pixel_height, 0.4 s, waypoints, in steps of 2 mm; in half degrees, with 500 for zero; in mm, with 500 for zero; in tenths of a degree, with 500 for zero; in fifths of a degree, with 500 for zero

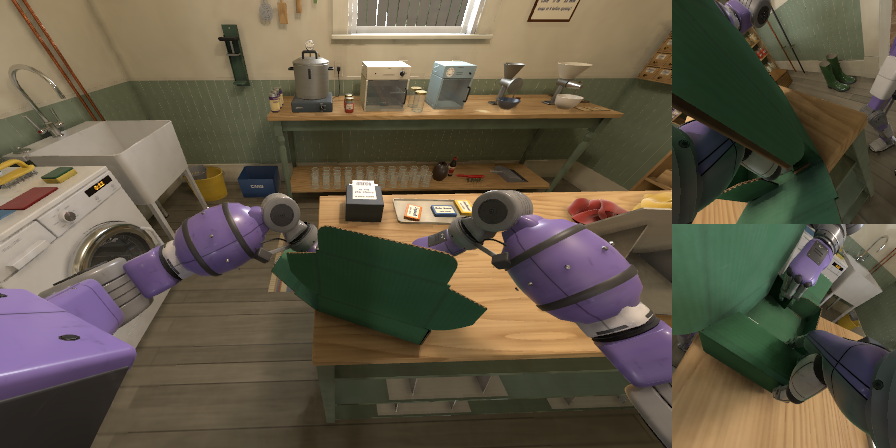R 210 445 300, 18 98 -6, -93 19 32, 36, tips 15 33 126, 29 123 116, 6 43 74, -11 71 123. L -12 464 287, 0 100 0, -95 0 31, 0, tips 13 -37 124, 17 -48 124, 6 -45 63, -10 -43 56. Base. Head 20 42. Camera 1379, 0 67 74, 100 0 0

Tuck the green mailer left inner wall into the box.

R425279466496499491484t500509497i498496503m500500501r497490497 L329289453500500500501t503479492i504518492m500500500r500500500 E500500
